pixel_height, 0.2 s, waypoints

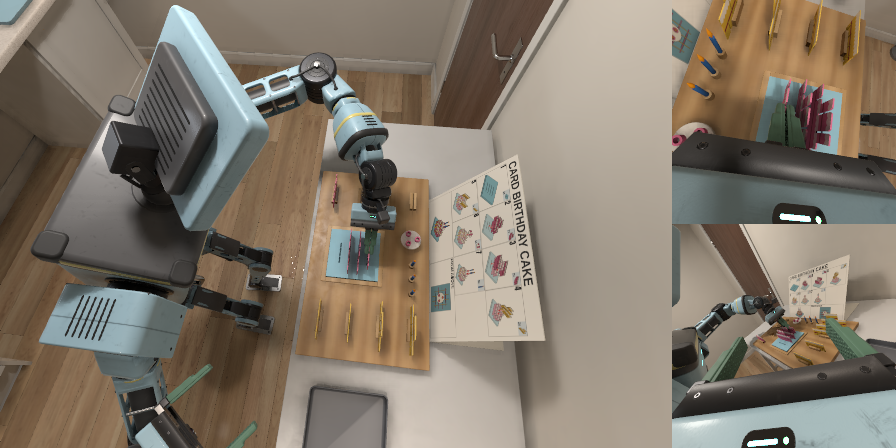R -197 598 -48, 73 7 68, 66 22 -72, 110. L 68 812 294, -7 77 -64, -99 0 11, 1. Base. Camera 898, -2 91 41, 100 3 0

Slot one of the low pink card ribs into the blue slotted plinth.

R226399299 L368248085500500500499 B500500500
